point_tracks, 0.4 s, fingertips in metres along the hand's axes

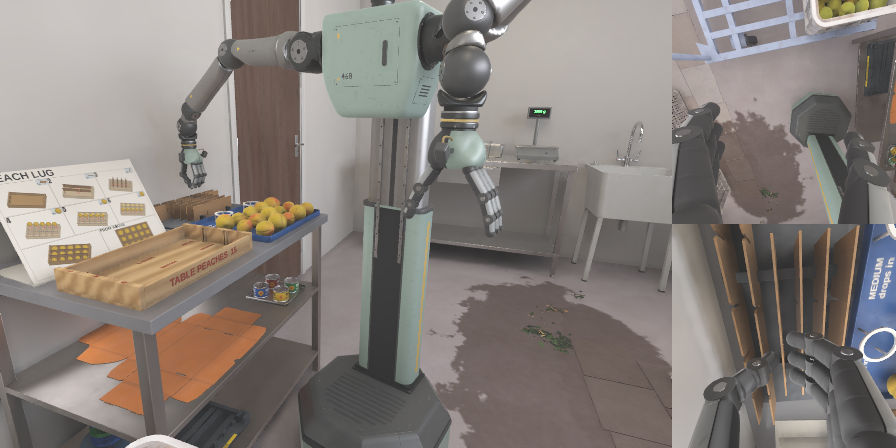R -597 -167 1609, 0 96 27, 94 9 -32, 8, tips 0 -14 145, 23 12 146, 0 12 146, -23 12 146. L 196 -12 666, -2 96 27, -81 -17 55, 126, tips 0 76 145, 23 -74 147, 0 -74 147, -23 -74 147. Base. Camera 421, 2 -96 -27
0: (188.9, 153.8, 1.577)
1: (188.9, 182.8, 1.613)
2: (194.5, 183.2, 1.604)
3 thumb: (0.000, -0.014, 0.145)
4 index: (0.023, 0.012, 0.146)
5 middle: (0.000, 0.012, 0.146)
6 ring: (-0.023, 0.012, 0.146)
10: (455.9, 145.1, 0.634)
11: (409.7, 209.4, 0.707)
12: (492.8, 223.2, 0.626)
13 thumb: (0.000, 0.076, 0.145)
14 index: (0.023, -0.074, 0.147)
15 middle: (0.000, -0.074, 0.147)
16 ring: (-0.023, -0.074, 0.147)
base: (0.000, 0.000, 0.000)

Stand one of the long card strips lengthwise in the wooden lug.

0: (183.5, 157.7, 1.598)
1: (183.6, 186.2, 1.636)
2: (189.1, 186.6, 1.626)
10: (456.2, 145.2, 0.633)
11: (409.9, 209.5, 0.707)
12: (493.0, 223.4, 0.626)
